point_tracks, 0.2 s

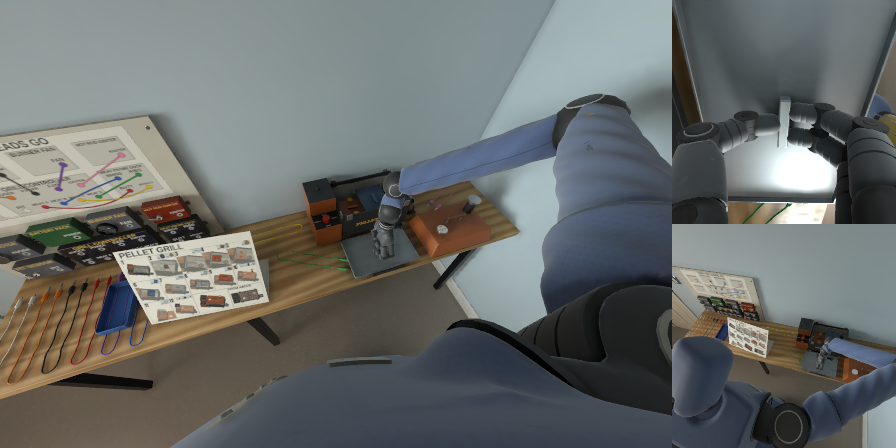R 190 114 993, 0 62 79, 30 75 -59, 6, tips 0 -15 158, 15 13 159, -15 13 160. Base. Head -14 52. Camera 847, 0 -62 -79
0: (382.9, 232.9, 0.899)
1: (377.2, 246.5, 1.001)
2: (379.6, 251.3, 0.986)
3: (0.000, -0.015, 0.158)
4: (0.015, 0.013, 0.159)
5: (-0.015, 0.013, 0.160)
base: (0.000, 0.000, 0.000)
head: (-0.251, 0.901)

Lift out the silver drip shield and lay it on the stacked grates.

0: (382.8, 232.9, 0.899)
1: (377.4, 247.0, 0.999)
2: (379.3, 250.7, 0.987)
3: (0.000, -0.005, 0.153)
4: (0.015, 0.005, 0.155)
5: (-0.015, 0.005, 0.155)
